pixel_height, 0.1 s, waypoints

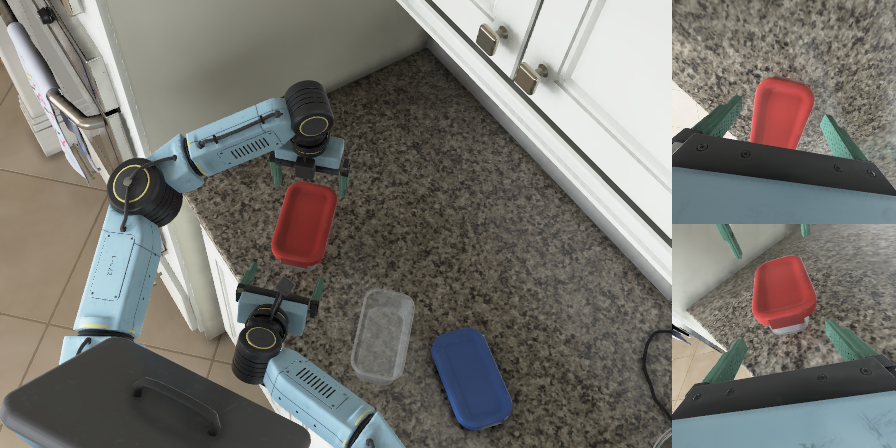R -45 1144 580, 18 46 87, 98 1 -21, 110. L -5 1086 743, 2 100 0, 98 -2 -21, 110. Camera 1198, 3 85 52, 100 -4 0

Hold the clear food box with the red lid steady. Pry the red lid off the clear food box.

R286276053499501499500 L310183112500500500500
